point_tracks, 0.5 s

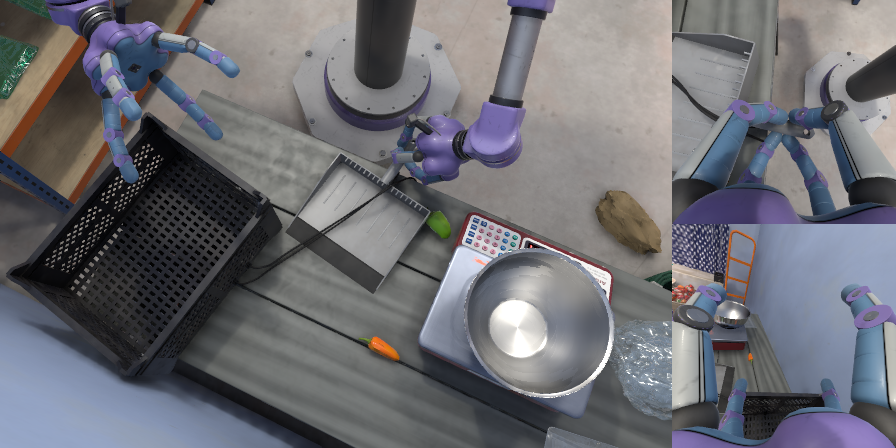R -231 -149 829, 64 76 -16, -72 65 23, 195, tips 0 -110 179, 109 0 179, 0 109 179, -109 0 179. L 157 -158 1281, -52 -1 85, -28 -94 -19, 25, tips 0 23 176, 15 9 171, -5 -22 176, -20 -12 173. Camera 1239, -1 -29 -96
0: (128.7, 61.8, 0.848)
1: (226.6, 67.6, 0.805)
2: (129.0, 170.3, 0.853)
3: (0.000, -0.110, 0.179)
4: (0.109, 0.000, 0.179)
5: (0.000, 0.109, 0.179)
6: (-0.109, 0.000, 0.179)
10: (441.1, 147.5, 1.178)
11: (402.3, 143.1, 1.276)
12: (407.5, 162.4, 1.285)
13: (0.000, 0.023, 0.176)
14: (0.015, 0.009, 0.171)
15: (-0.005, -0.022, 0.176)
16: (-0.020, -0.012, 0.173)

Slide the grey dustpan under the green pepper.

0: (128.9, 61.9, 0.848)
1: (226.8, 67.7, 0.805)
2: (129.0, 170.4, 0.854)
10: (452.2, 134.4, 1.187)
11: (413.6, 134.2, 1.286)
12: (417.0, 147.2, 1.292)
13: (0.000, 0.003, 0.164)
14: (-0.005, -0.001, 0.158)
15: (0.000, 0.007, 0.157)
16: (0.004, 0.000, 0.158)
